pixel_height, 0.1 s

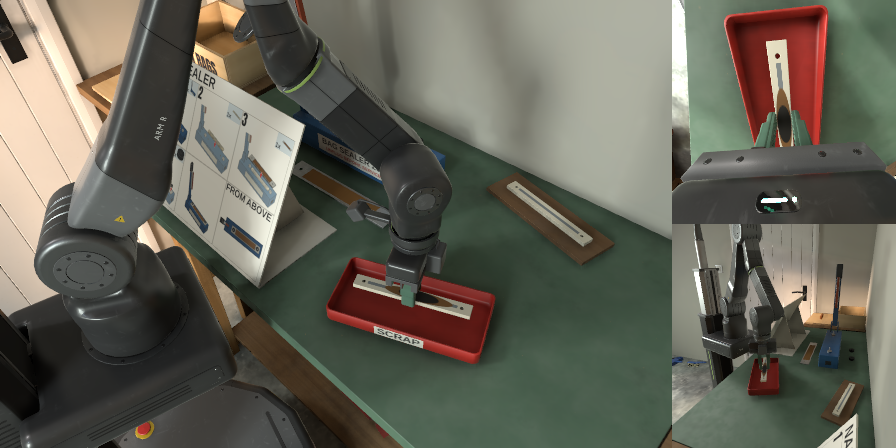R 68 678 519, 0 100 0, 39 0 92, 21. Base. Camera 736, -5 71 70, 100 7 0

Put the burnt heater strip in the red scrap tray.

R410292054500500500490 B500500500
